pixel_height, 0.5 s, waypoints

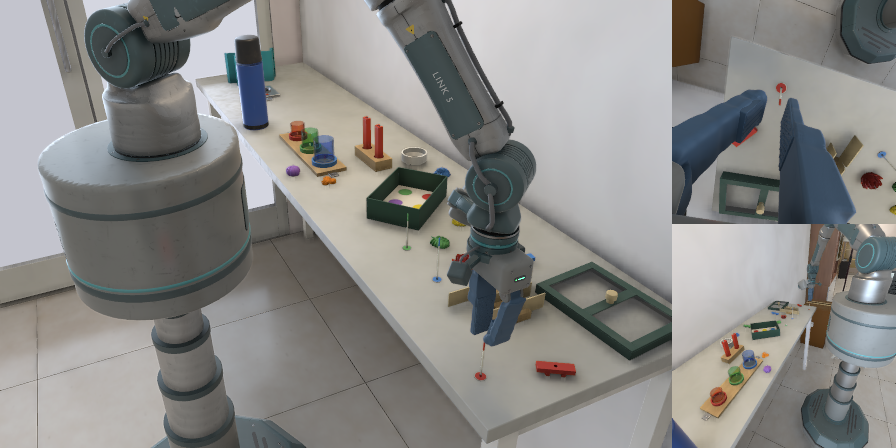R 198 587 685, 0 100 -1, -41 1 91, 20. Base. Camera 685, -2 51 86, 100 4 0

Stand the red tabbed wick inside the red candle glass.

R481346060500500500500 B500500500
